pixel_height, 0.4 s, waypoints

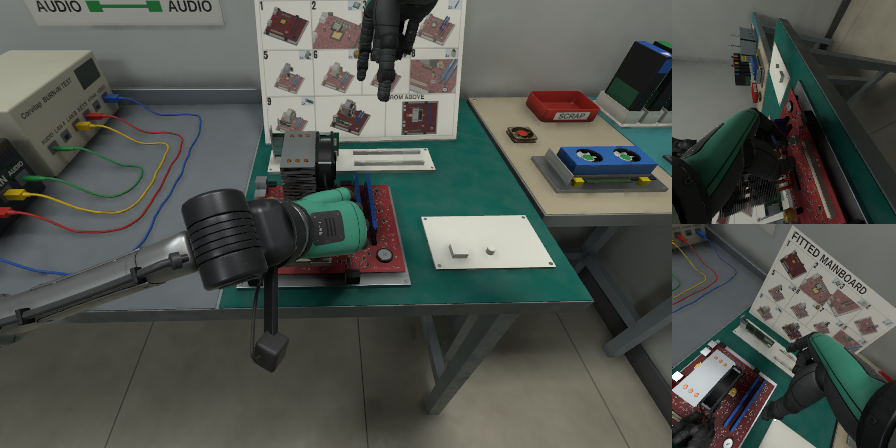R 50 187 452, -14 97 -21, -19 18 97, 67, tips 15 -8 124, 15 103 125, 6 44 74, -10 41 66, -21 39 60. L -8 349 311, -14 74 66, -98 1 -21, 9, tips 15 -30 124, 15 -64 126, 7 -44 74, -10 -40 66, -22 -39 59. Base. Camera 401, 0 72 70, 100 -1 0

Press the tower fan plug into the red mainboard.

R371080213500500500501t500499500i500500500m500500500r500500499l499500499 L326243033500500500500t500500500i500500499m500500500r500500500l500500500 B500500500
